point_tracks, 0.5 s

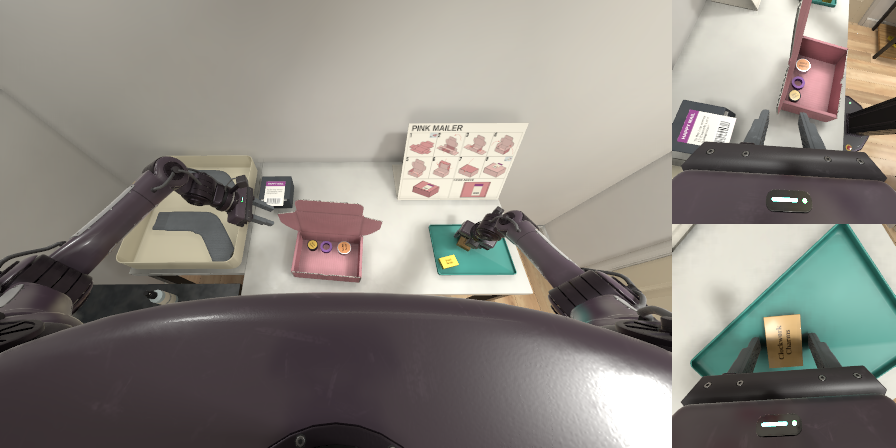R 494 62 907, 15 25 96, 82 52 -26, 69. L -207 -26 746, 64 29 71, 12 88 -46, 42. Base. Head 0 63. Camera 856, 0 -45 -89
0: (479.2, 232.6, 0.792)
1: (454.6, 233.2, 0.919)
2: (477.3, 245.8, 0.895)
10: (231.7, 200.9, 0.660)
11: (268.1, 223.3, 0.732)
12: (268.3, 206.1, 0.760)
base: (0.000, 0.000, 0.000)
head: (-0.001, 1.099)

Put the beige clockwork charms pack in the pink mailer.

0: (479.2, 232.5, 0.793)
1: (459.2, 235.6, 0.914)
2: (472.3, 243.0, 0.901)
10: (231.9, 200.7, 0.661)
11: (268.2, 223.2, 0.732)
12: (268.4, 206.0, 0.761)
head: (0.001, 1.098)
